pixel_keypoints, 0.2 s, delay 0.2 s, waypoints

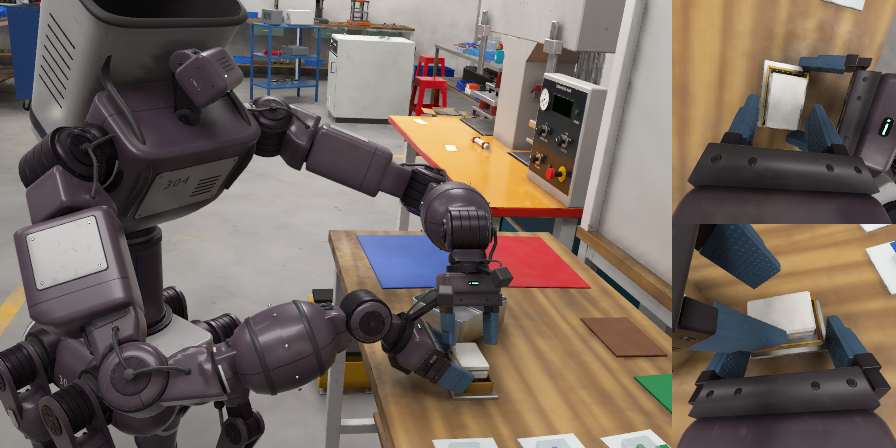R 187 225 1055, 82 48 30, 13 35 -93, 94. L 217 184 1058, 1 99 -11, -99 -1 -13, 58. Camera 604, 6 -94 -35

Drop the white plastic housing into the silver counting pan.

R556660501608690484620727520 L629580499609691499654689500
